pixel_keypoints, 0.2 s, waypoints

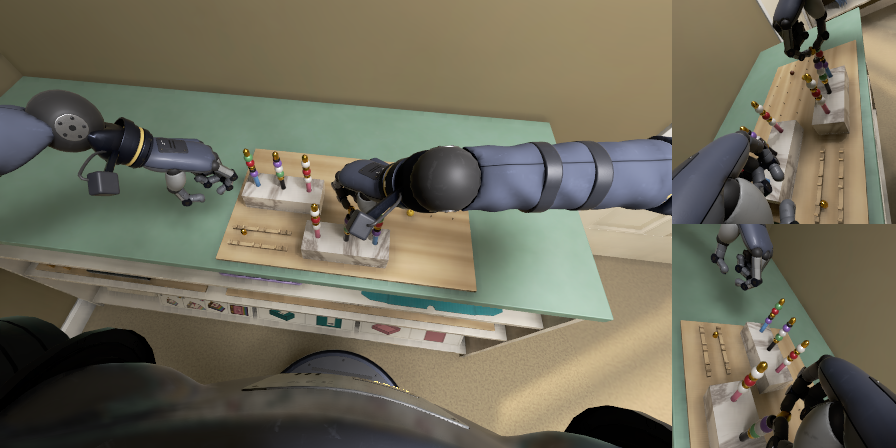R 26 -23 526, -9 48 87, -61 -72 33, 1, tips 20 34 106, 18 56 108, 7 45 62, -10 43 56, -22 42 51. L -226 -49 547, 3 55 83, -89 40 -23, 11, tips 18 -29 106, 18 -65 108, 6 -43 74, -10 -41 66, -22 -39 60. Base. Head 8 60. Camera 609, 0 -50 -86

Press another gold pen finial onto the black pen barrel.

R525419513516487512511478509t500504498i501495497m500500501r500500500l501499500 L347384500368464499386453501t500500501i500500500m500500500r500500500l500500500 B500500500
